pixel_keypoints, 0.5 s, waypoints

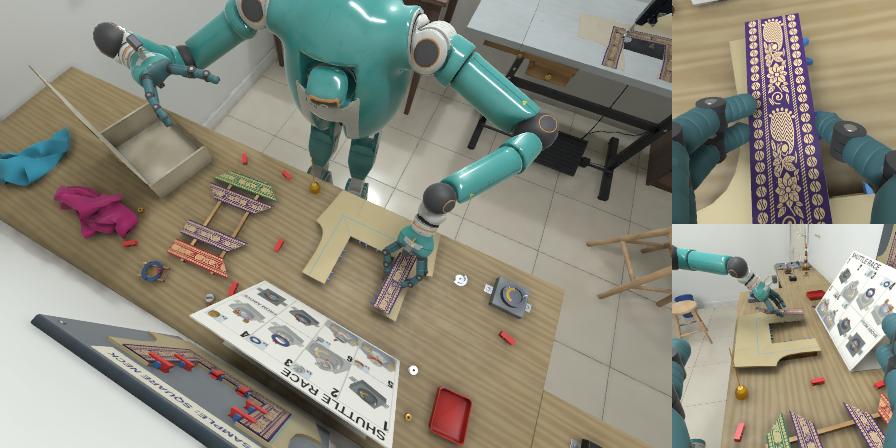R -330 -284 683, 80 60 -9, -59 73 -34, 126, tips 0 -75 146, 12 74 147, -12 74 147. L 162 134 800, -30 82 49, -78 -51 37, 41, tips 0 30 145, 12 -26 146, -12 -30 147. Base. Camera 858, 0 -41 -91

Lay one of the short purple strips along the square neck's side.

R314266500 L583523501556570497572584504t500497499i500500500m500505499 B500500500
